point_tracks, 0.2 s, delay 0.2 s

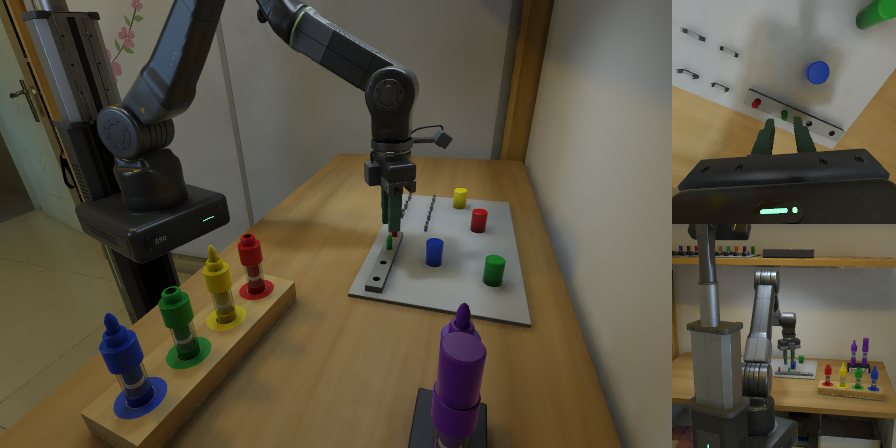R 101 -5 667, 6 90 44, 18 42 -89, 27. Base. Camera 370, -5 -90 -44
0: (390.7, 156.0, 0.615)
1: (386.0, 214.9, 0.688)
2: (394.1, 225.4, 0.646)
base: (0.000, 0.000, 0.000)

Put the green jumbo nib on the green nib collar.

0: (390.7, 158.5, 0.616)
1: (386.1, 217.0, 0.689)
2: (394.2, 227.6, 0.648)
